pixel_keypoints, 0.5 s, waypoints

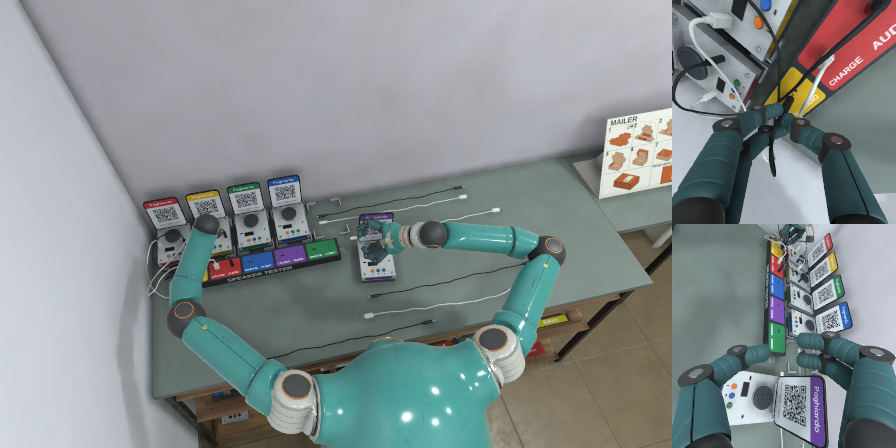R 72 52 1383, -78 11 62, -19 -98 -7, 25, tips 0 -22 129, 12 20 130, -12 20 130. L -453 124 1510, -38 50 78, 67 73 -15, 0, tips 0 4 144, 12 -9 147, -12 -1 145. Base. Camera 1388, -1 -59 -80

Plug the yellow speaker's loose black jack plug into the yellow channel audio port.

R558520500t500500500i500500500m500500500 L366532504362561503358555503t500483490i500516493m500512494 B500500500
